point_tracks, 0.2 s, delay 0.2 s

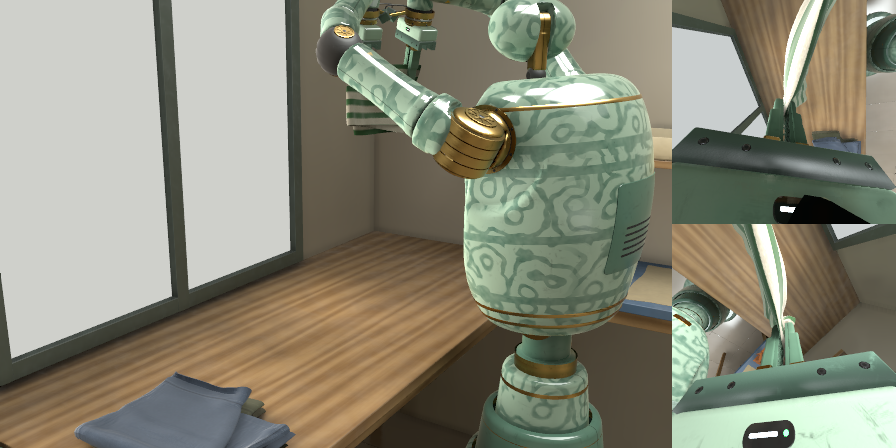R 176 -360 1712, -11 87 48, -41 -48 77, 5. L 47 -347 1656, -11 87 48, 42 48 -77, 4. Base. Camera 685, -1 -97 -25
0: (416.8, 22.5, 1.654)
1: (411.2, 74.5, 1.702)
2: (406.0, 71.1, 1.722)
10: (361.9, 21.1, 1.599)
11: (357.7, 74.9, 1.647)
12: (353.2, 71.6, 1.666)
base: (0.000, 0.000, 0.000)

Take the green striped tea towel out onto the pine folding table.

0: (417.6, 22.4, 1.655)
1: (412.0, 74.5, 1.702)
2: (406.5, 70.9, 1.723)
10: (362.7, 21.0, 1.600)
11: (358.0, 74.4, 1.649)
12: (354.2, 71.7, 1.665)
base: (-0.012, 0.022, 0.152)
